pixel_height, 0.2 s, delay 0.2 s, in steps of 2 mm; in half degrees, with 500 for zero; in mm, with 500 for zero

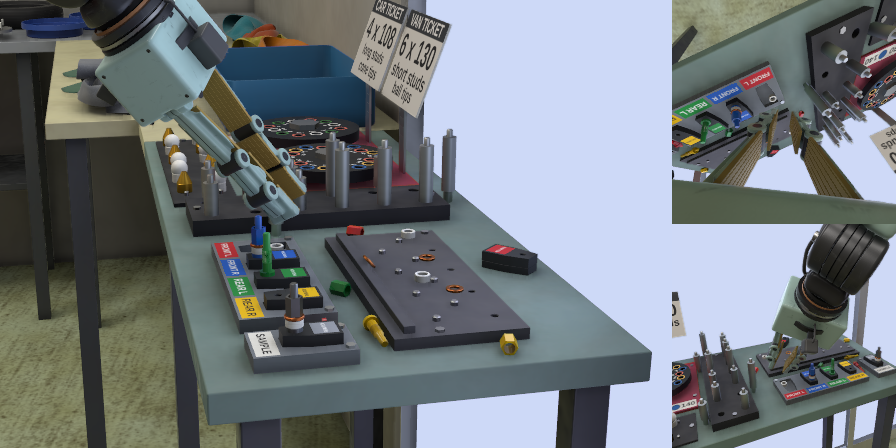R -64 334 1204, 57 79 22, 19 -39 90, 26. Camera 1208, 0 29 96, 100 0 0

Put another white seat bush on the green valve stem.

R280203430504497508501
